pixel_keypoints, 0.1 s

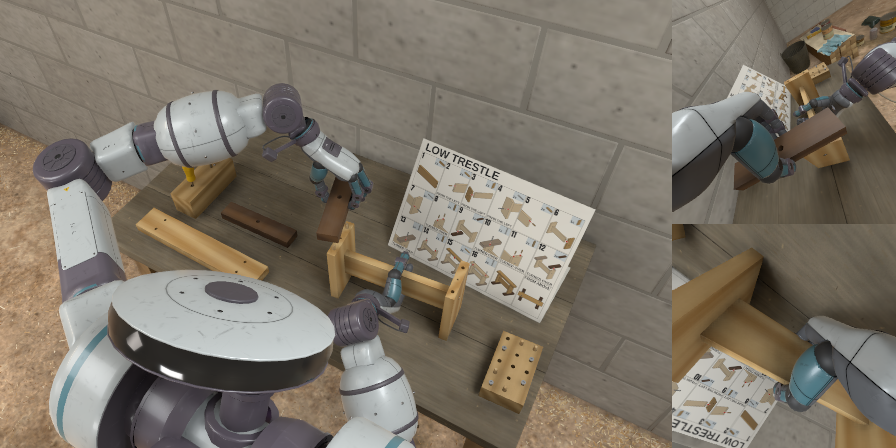R 162 95 1374, 43 -79 42, 11 51 85, 25, tips 21 29 149, 30 82 152, 6 66 151. L 8 -57 1311, 5 63 77, -96 -18 20, 41, tips 21 -27 153, 29 -88 154, 5 -88 154. Base. Camera 1222, -4 -64 -77

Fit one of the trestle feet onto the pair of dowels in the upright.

R547624500567555505567564495t504543485i499484497m500490496 L513418483505471485524480484t506449480i500535488m501517494
